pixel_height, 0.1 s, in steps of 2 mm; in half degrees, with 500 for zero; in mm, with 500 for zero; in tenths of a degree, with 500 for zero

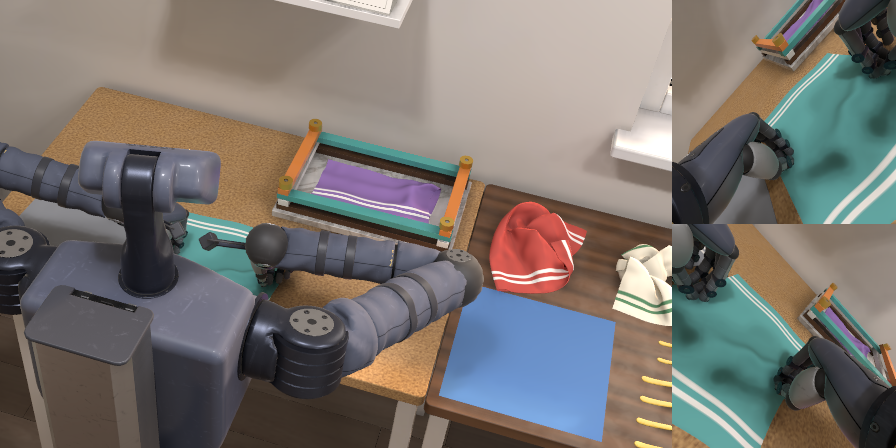R -27 1349 1265, 1 100 1, 9 -1 100, 0, tips 15 38 122, 21 45 124, 5 43 124, -13 47 121, -27 49 109. L -204 1349 1327, 1 100 2, -51 2 -86, 0, tips 15 -39 124, 21 -52 125, 4 -51 125, -13 -51 121, -28 -52 110. Base. Camera 2144, 5 69 72, 100 -8 0

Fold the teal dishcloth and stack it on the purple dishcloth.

R263274402500500500524t501482502i501526503m499530503r499527502l498527501 L171246400500500500543t500530499i501475500m500475501r500476501l500474501 B500500500
